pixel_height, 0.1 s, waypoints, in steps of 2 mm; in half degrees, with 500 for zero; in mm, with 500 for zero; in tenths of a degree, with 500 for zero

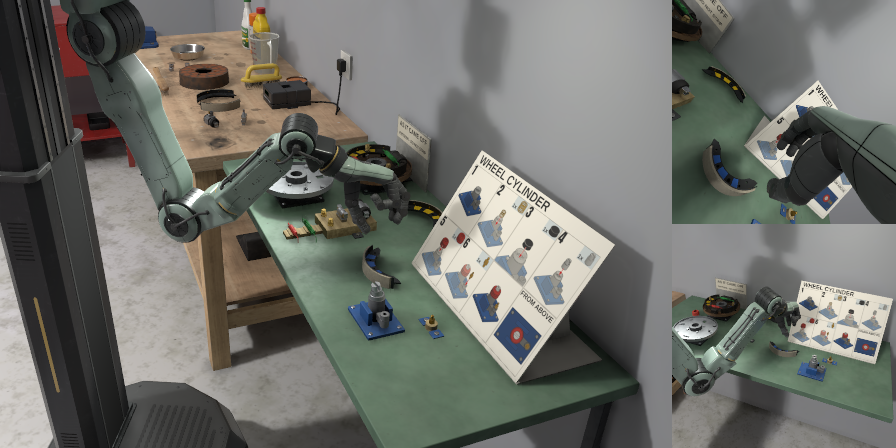R 105 697 1250, 27 95 -16, 91 -20 37, 49, tips 19 22 149, 31 89 150, 8 89 150, -13 48 79. Base. Camera 1728, 1 49 87, 100 -2 0

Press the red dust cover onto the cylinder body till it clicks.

R371201516499483495499t500501500i500500500m500500500r500500500 B501500500
